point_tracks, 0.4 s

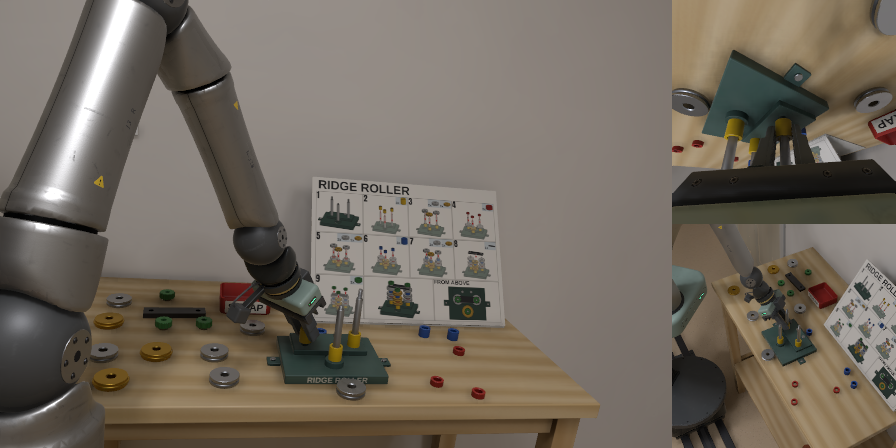R -51 180 987, 27 72 65, -77 -25 59, 20. Base. Camera 1319, 12 -96 -25
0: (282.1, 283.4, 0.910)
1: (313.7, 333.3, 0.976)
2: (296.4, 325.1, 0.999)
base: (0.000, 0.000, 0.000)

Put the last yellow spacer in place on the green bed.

0: (281.3, 287.5, 0.911)
1: (315.5, 338.2, 0.974)
2: (292.8, 327.4, 1.004)
